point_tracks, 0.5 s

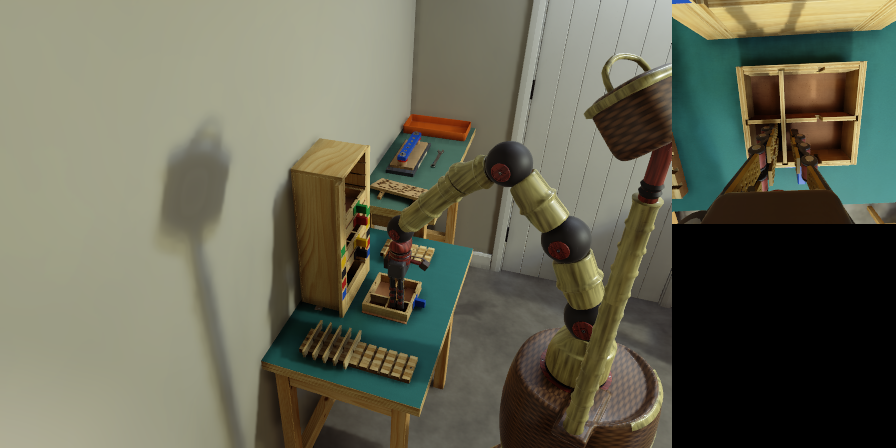R 201 243 1817, 4 83 56, 38 -53 76, 19. Base. Camera 1268, -3 -82 -56
0: (398.4, 269.4, 1.749)
1: (395.6, 302.4, 1.802)
2: (399.2, 294.7, 1.832)
base: (0.000, 0.000, 0.000)

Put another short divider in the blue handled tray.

0: (397.4, 262.9, 1.726)
1: (394.3, 296.3, 1.779)
2: (398.6, 288.8, 1.808)
